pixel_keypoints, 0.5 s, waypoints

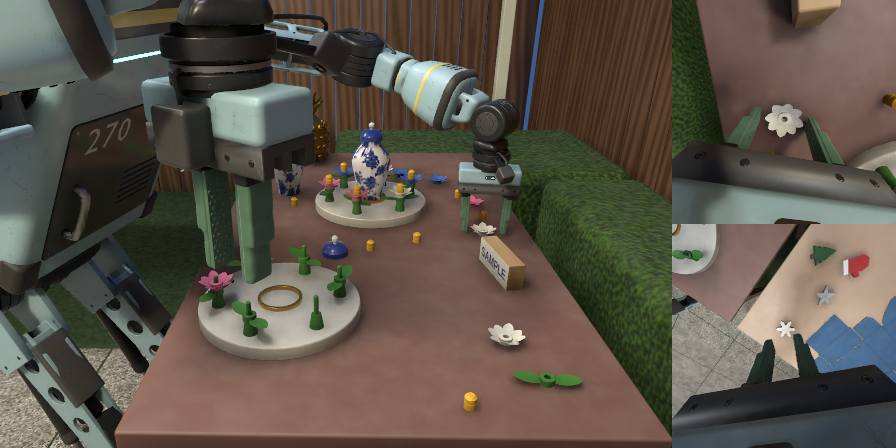R -70 23 395, 1 92 40, 79 24 -57, 27. L 290 3 1086, 1 92 40, -98 -7 17, 62. Base. Camera 461, -1 -92 -40

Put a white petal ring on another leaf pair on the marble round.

R387291500 L652415500628501499662504502
